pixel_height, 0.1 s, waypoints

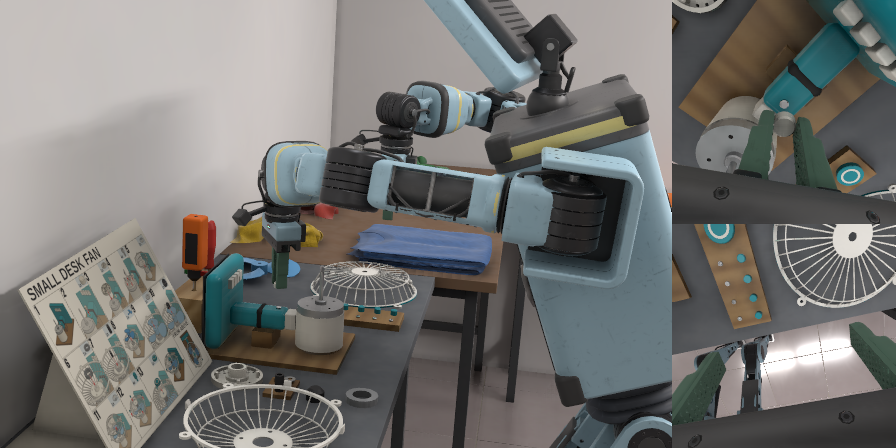R 143 501 2028, 0 100 0, 19 0 98, 110. L -80 595 1792, 0 100 0, -31 0 95, 19. Base. Camera 734, 1 26 97, 100 -5 0

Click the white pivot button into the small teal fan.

R391206233 L278289118500499500490 B499500500
